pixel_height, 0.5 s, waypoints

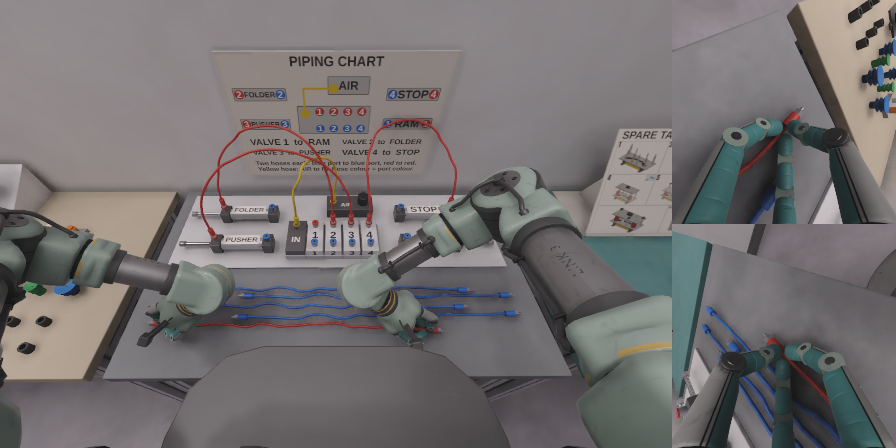R 201 655 234, 66 75 -8, -74 67 9, 7, tips 0 -12 147, 10 4 147, -11 5 146. L -394 655 249, -67 74 2, -74 -67 2, 7, tips 0 13 147, 11 -4 146, -10 -4 146. Base. Head 0 50. Camera 671, 0 77 64, 100 0 0

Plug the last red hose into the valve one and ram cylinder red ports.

R424324036500499500493t500503497i492497497m508497497 L162317036500500500493t500498498i493502498m507502498 B500500500
